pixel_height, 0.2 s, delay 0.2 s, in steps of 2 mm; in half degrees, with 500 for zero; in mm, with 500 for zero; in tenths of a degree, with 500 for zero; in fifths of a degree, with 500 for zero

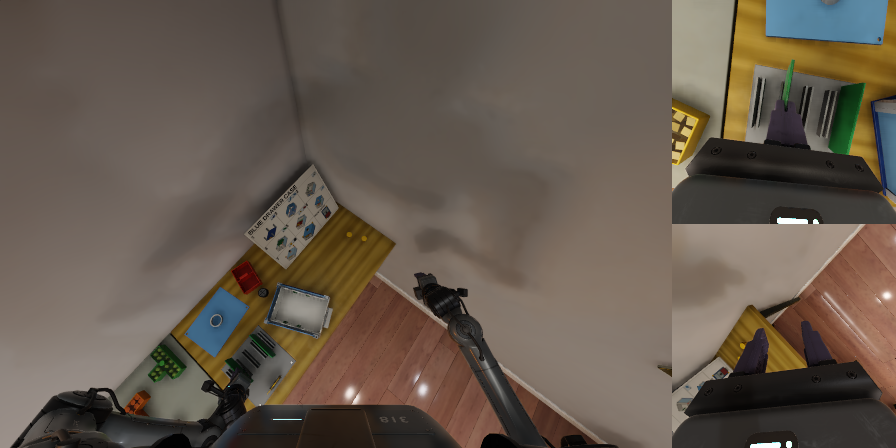R 311 847 100, 9 93 36, 26 33 -91, 48. L -360 967 -210, -33 91 26, 62 0 79, 2. Base. Head 0 69. Camera 1846, 0 93 36, 100 0 0

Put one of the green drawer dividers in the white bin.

R420282499 L236370480498528497498 B500500500
